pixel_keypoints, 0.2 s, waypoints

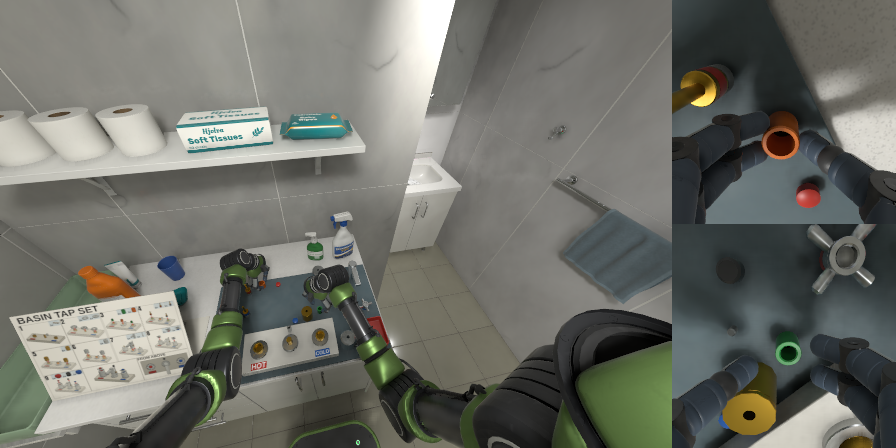R -67 310 863, 3 73 69, 91 27 -32, 36, tips 0 -27 145, 12 26 147, -12 26 147. L -317 250 959, -2 74 67, 37 -62 69, 19, tips 0 18 146, 12 -18 147, -12 -18 147. Base. Camera 1792, 0 -72 -69

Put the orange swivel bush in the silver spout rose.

R479594500475613502489623498t500501500i500500499m500500500 L419560500427582495424589506t500496499i500503500m500503500 B500500500
